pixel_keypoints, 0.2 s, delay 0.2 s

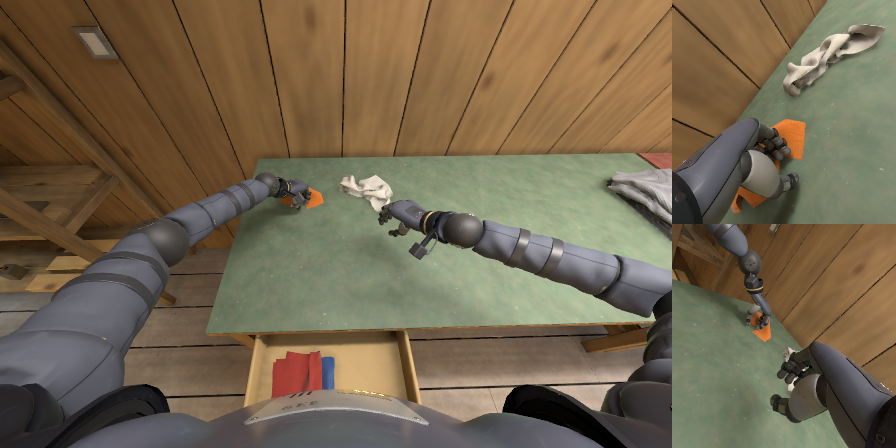R 152 8 656, -21 36 91, -56 -81 20, 24, tips 15 27 124, 21 67 125, 4 66 125, -12 67 121, -27 69 109. L -127 -78 859, 5 55 83, -51 73 -45, 25, tips 16 -25 125, 21 -65 125, 4 -65 126, -13 -66 121, -28 -68 110. Base. Head 0 52. Camera 1454, 0 -62 -79

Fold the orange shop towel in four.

R571477500t500500500i500500500m500500500l500500501 L467428505470467504474458501t499498500i500500500m500500500r500499501l500500500 B500500500
